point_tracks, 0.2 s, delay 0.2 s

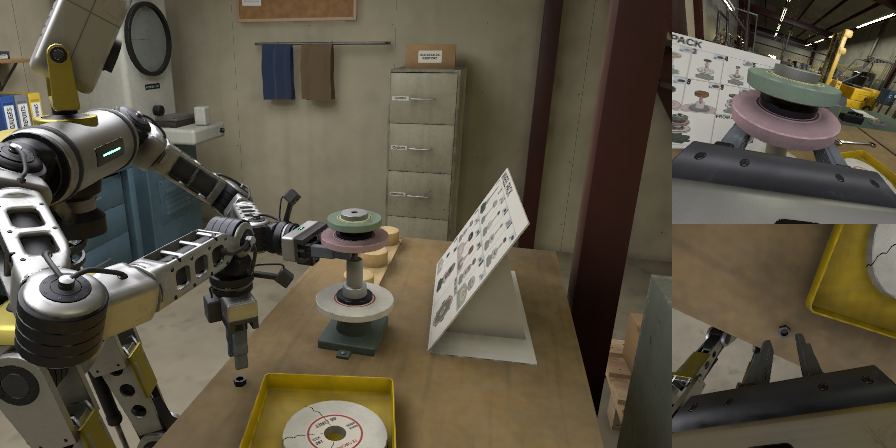R -164 218 885, 1 95 32, 43 29 -85, 32. L 31 41 990, 91 9 -41, -41 29 -86, 69. Base. Camera 544, -1 -95 -32
0: (231.8, 288.5, 0.846)
1: (232.5, 346.4, 0.907)
2: (241.1, 361.9, 0.863)
10: (294.8, 238.7, 1.038)
11: (341.9, 253.3, 0.951)
12: (360.3, 237.6, 1.028)
base: (0.000, 0.000, 0.000)

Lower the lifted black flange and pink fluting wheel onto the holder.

0: (231.4, 288.3, 0.846)
1: (232.2, 346.2, 0.907)
2: (240.7, 361.7, 0.863)
10: (295.1, 250.8, 1.047)
11: (342.9, 264.9, 0.964)
12: (359.1, 250.1, 1.031)
